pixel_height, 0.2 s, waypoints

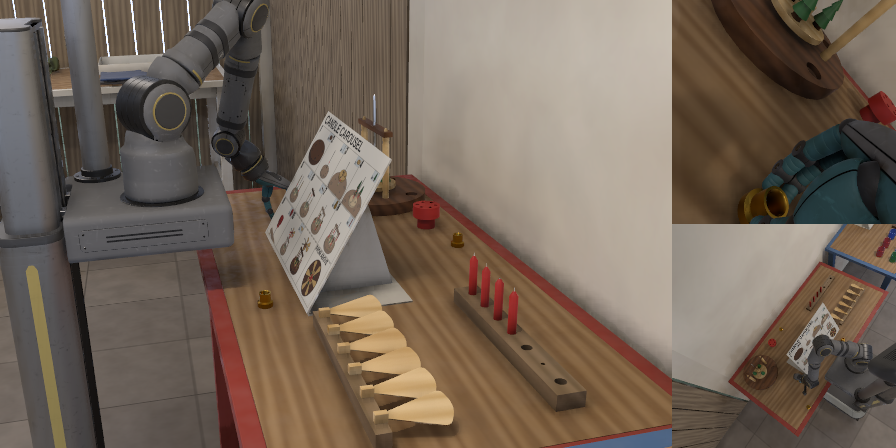R -138 570 1669, 0 100 0, 97 0 24, 17, tips 13 23 104, 20 53 106, 6 52 105. Base. Camera 594, -1 34 94, 100 2 0

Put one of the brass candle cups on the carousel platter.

R279214023500500500485t500502499i499498498m500497500 B500500500
